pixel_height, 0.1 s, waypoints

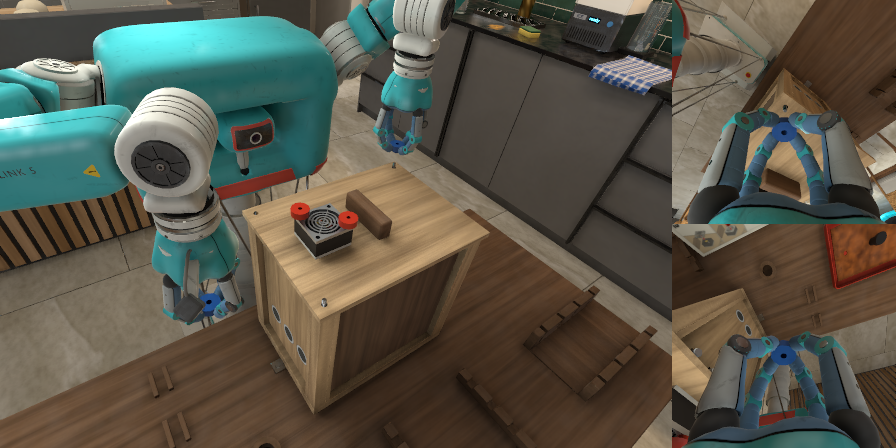R -125 376 274, -1 100 0, -85 -1 52, 19, tips 0 -17 122, 16 0 122, 0 16 122, -16 0 122. L 132 330 597, 0 100 0, 90 0 44, 20, tips 0 16 122, 16 0 122, 0 -17 121, -17 0 121. Base. Camera 650, 5 66 75, 100 -7 0

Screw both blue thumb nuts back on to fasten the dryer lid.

R231286309500498500486t500515493i478500488m500478487r522500487 L396143319500500500485t500489494i482500490m500517491r517500491 B501500500
